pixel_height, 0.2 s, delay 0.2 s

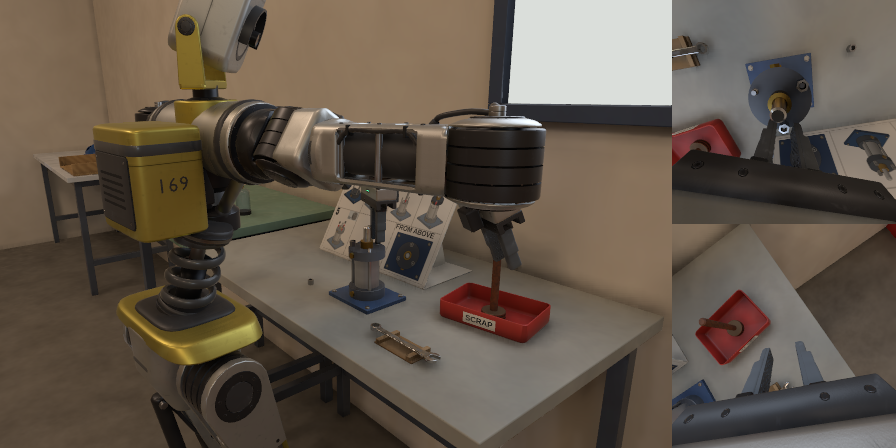R 277 274 774, 39 91 11, 27 0 -96, 32. L 91 327 1086, 0 100 0, -26 0 97, 20. Base. Camera 473, 0 26 96, 100 2 0

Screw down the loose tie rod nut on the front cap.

R505256199 L377233150500494500500 B500500500
